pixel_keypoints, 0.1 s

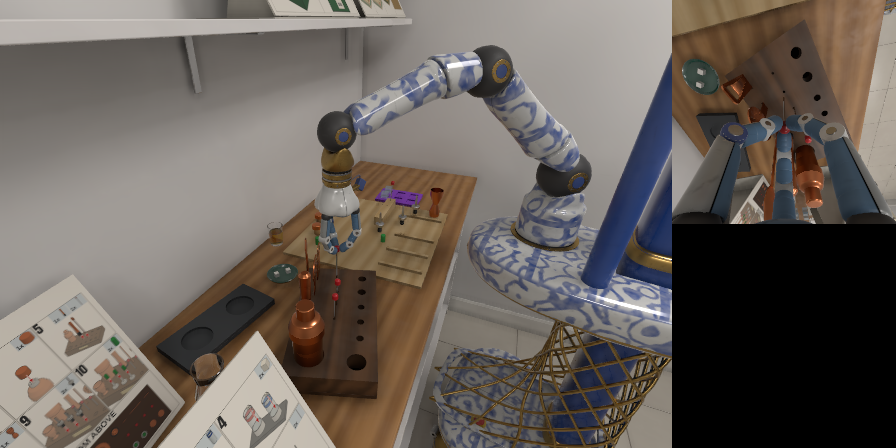R 2 47 791, 0 87 49, 42 44 -79, 7, tips 0 -10 146, 10 6 146, -11 7 146. Base. Camera 616, -1 -87 -49

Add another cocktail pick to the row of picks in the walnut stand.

R501457502498528498502534505t500508496i490494494m511494494 B500500500
